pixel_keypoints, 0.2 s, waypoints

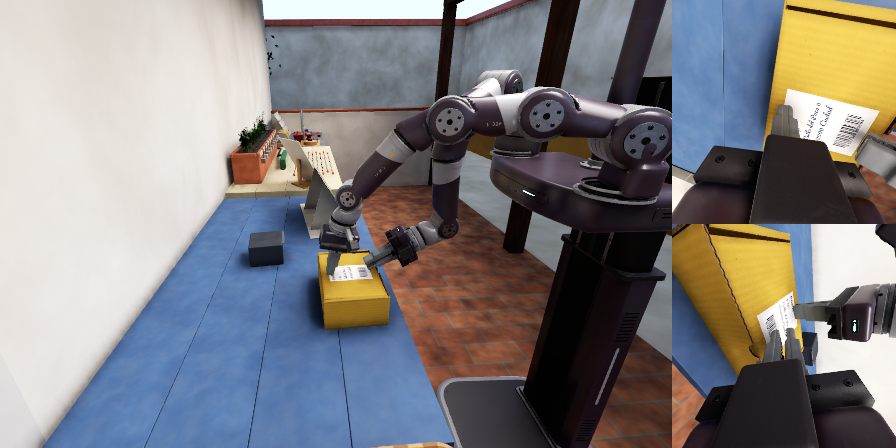R 91 104 917, -89 46 8, -45 -80 -39, 9. L -15 122 913, -23 86 45, 97 16 19, 0. Base. Camera 1344, -1 -92 -39

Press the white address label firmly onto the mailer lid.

R569531503532568506526553503 L504511501497568501490567501 B500500500
